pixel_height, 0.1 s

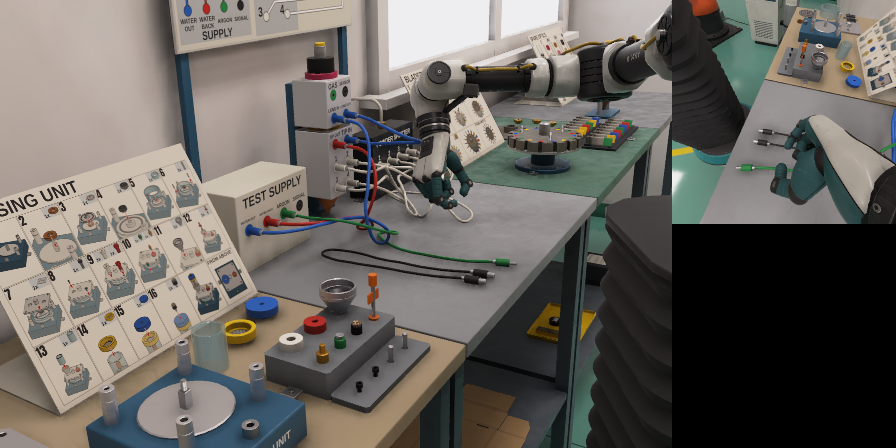R 216 425 1264, 50 86 -10, -60 27 -75, 12, tips 17 28 106, 17 67 108, 7 43 74, -10 40 66, -21 39 60. Base. Camera 548, -1 34 94, 100 4 0

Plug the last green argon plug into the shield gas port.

R472209109487476510501t500500500i500500500m500501499r500500500l500500500 B500500500
